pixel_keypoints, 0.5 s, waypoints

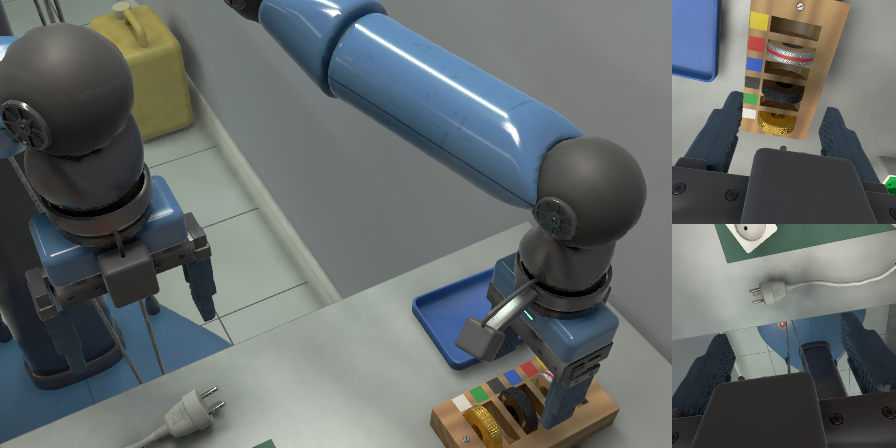R -154 79 604, 1 70 71, -88 34 -33, 94. L 170 135 678, 1 70 71, 47 63 -62, 68. Camera 671, -1 -70 -71

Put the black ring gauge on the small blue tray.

R271487500 L706653557712827552653716548
